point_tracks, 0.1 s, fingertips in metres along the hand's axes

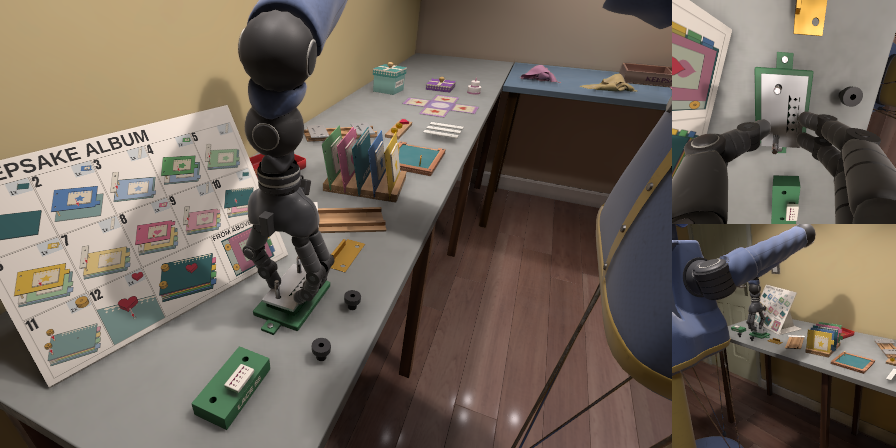R -77 96 696, 1 85 53, 91 22 -36, 35, tips 0 -29 176, 15 28 177, -15 28 177. Base. Camera 509, 1 -84 -54
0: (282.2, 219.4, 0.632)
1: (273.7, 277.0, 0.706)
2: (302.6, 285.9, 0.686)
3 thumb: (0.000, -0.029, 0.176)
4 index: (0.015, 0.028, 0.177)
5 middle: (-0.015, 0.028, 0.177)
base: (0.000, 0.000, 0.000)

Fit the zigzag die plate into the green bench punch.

0: (282.8, 221.5, 0.633)
1: (277.5, 279.8, 0.705)
2: (298.5, 286.4, 0.690)
3 thumb: (0.000, -0.001, 0.164)
4 index: (0.015, 0.006, 0.170)
5 middle: (-0.015, 0.007, 0.170)
